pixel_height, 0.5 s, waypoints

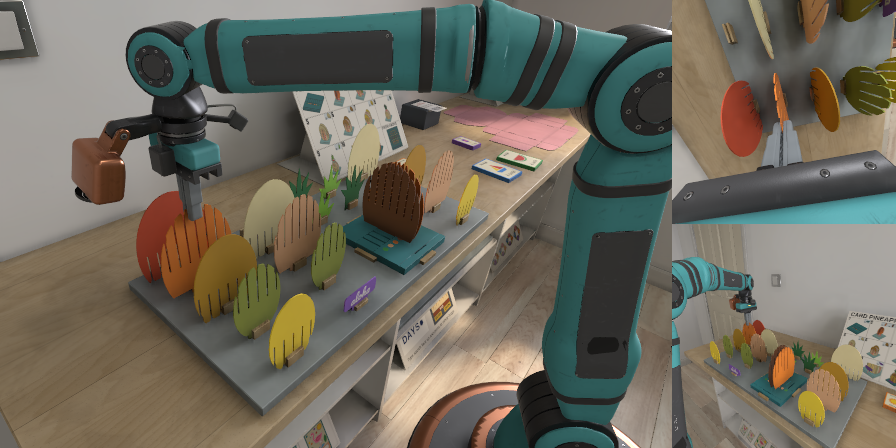R -203 343 559, 0 100 0, 76 0 -65, 2. Camera 520, 3 53 84, 100 -6 0

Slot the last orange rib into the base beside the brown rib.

R199150272500526500498
